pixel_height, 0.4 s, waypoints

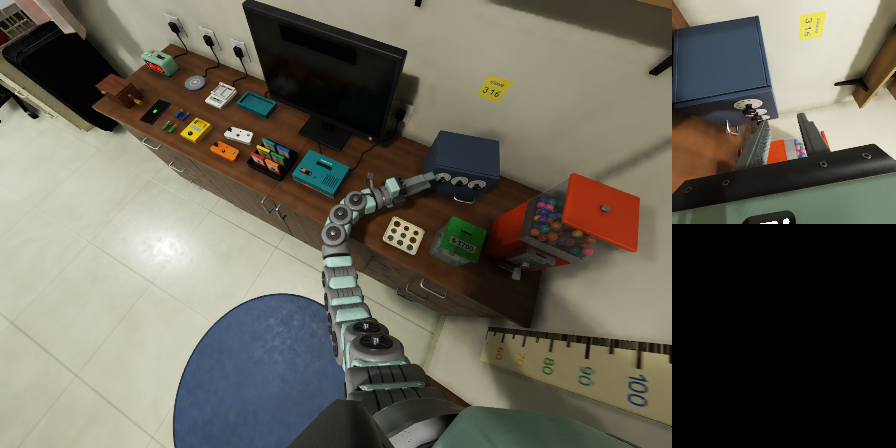R 302 634 398, 95 -9 31, -10 -99 3, 40. Base. Camera 810, 0 93 36, 100 0 0

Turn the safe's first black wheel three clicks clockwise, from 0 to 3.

R420189114 B500500500
